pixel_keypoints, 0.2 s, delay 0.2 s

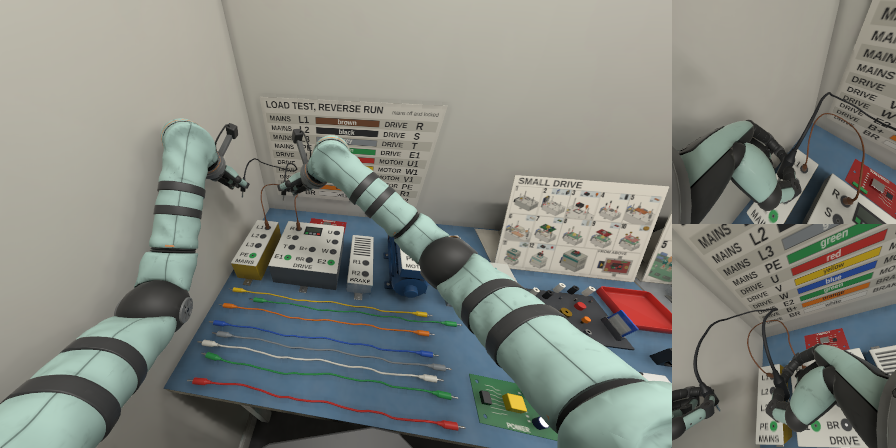R -141 -85 588, -89 34 29, 30 -3 95, 2, tips 16 28 91, 17 48 91, 6 38 53. L -245 -97 603, 54 41 74, 77 11 -62, 3, tips 14 -26 91, 16 -46 93, 6 -38 52. Base. Head -7 36. Camera 602, 1 -75 -66

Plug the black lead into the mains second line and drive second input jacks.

R487453560450475583453473567t501509496i500491495m500501499 L380441594422470584419468576t501489495i502512492m500500501 B500500500
